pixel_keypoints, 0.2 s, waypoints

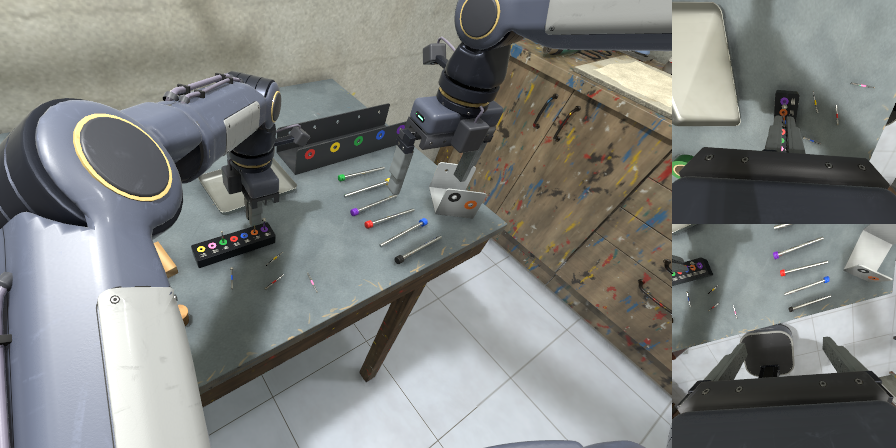R 139 -68 542, -14 69 72, 91 -20 36, 110. L -149 -15 664, -14 69 71, 50 67 -55, 5. Camera 554, 14 -68 -72

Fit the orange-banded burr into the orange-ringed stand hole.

R623318500555440500627420500 L416411507420495509416484505
